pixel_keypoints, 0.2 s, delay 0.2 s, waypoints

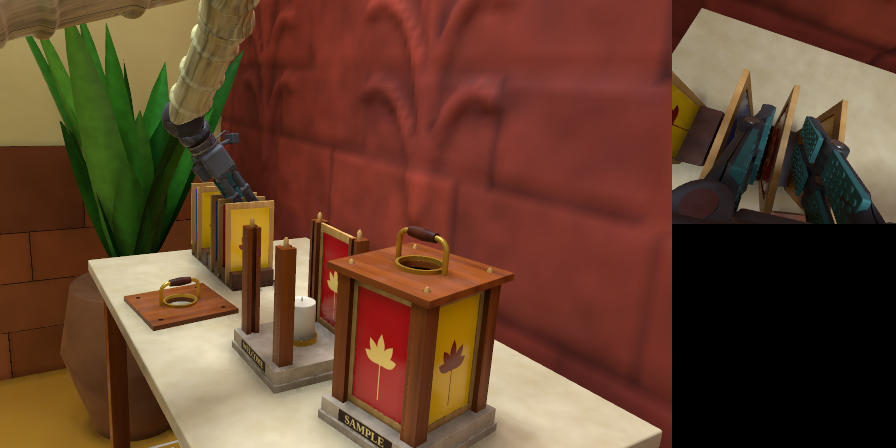R -215 -54 1350, 47 74 49, 51 23 -83, 29. Base. Camera 1233, 5 -97 -24

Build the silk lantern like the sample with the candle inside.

R377402500405462492409465508 B500500500
